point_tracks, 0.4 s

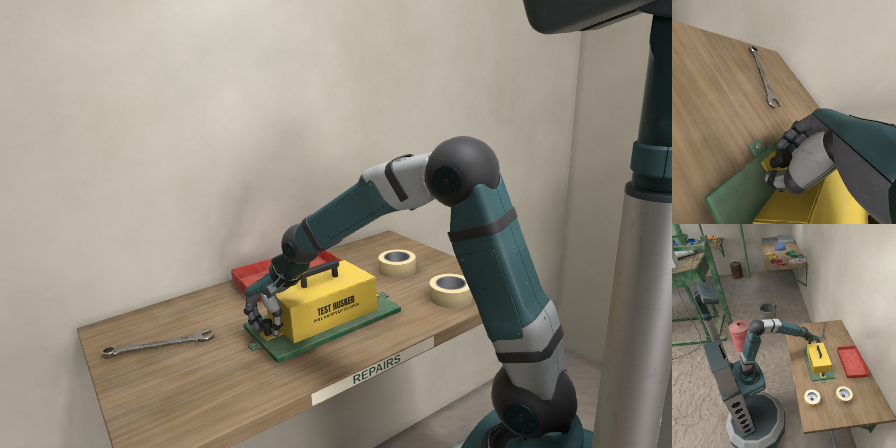R -147 218 1051, 7 94 34, -79 -16 60, 36, tips 15 21 124, 21 72 125, 4 73 125. Base. Camera 1434, -7 -94 -34
0: (258.5, 274.6, 1.010)
1: (275.0, 329.6, 1.034)
2: (256.3, 322.1, 1.068)
3: (0.015, 0.021, 0.124)
4: (0.021, 0.072, 0.125)
5: (0.004, 0.073, 0.125)
base: (0.000, 0.000, 0.000)

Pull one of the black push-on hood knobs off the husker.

0: (258.5, 274.5, 1.010)
1: (273.4, 328.9, 1.036)
2: (257.7, 322.7, 1.065)
3: (0.015, 0.025, 0.124)
4: (0.021, 0.068, 0.125)
5: (0.004, 0.068, 0.125)
